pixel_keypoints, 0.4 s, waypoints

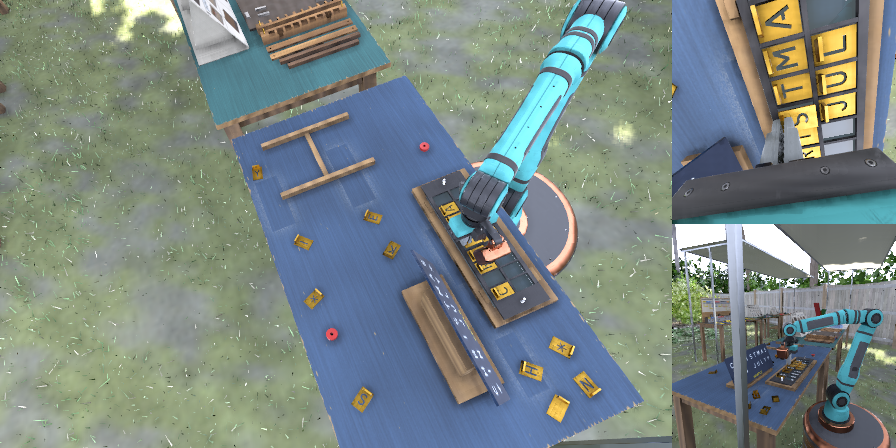R 349 42 1098, 10 48 87, 92 -37 10, 3. Base. Camera 1918, -10 -48 -87

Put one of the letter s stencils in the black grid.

R636491504625525504631521503 B500500500
